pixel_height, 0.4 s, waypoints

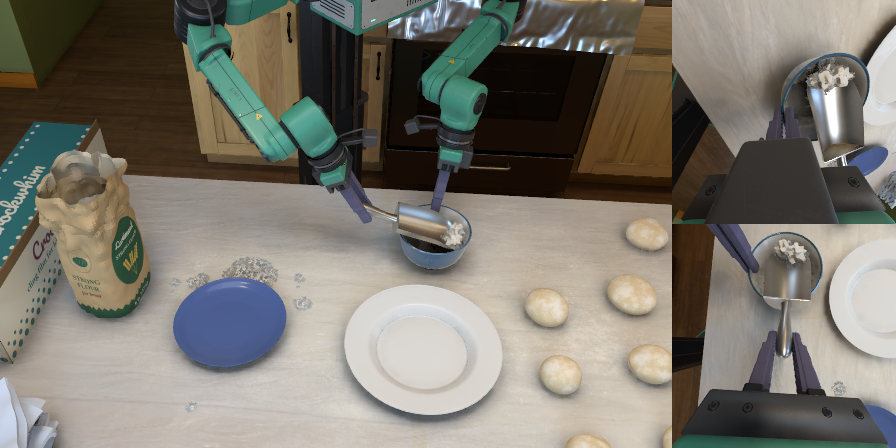R 58 846 926, 46 89 3, -9 8 -99, 21. L 200 892 991, -15 97 -20, -16 -23 -96, 4. Camera 966, 0 69 72, 100 0 0

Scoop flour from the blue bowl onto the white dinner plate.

R353214106498500469479 L434205074500500500497
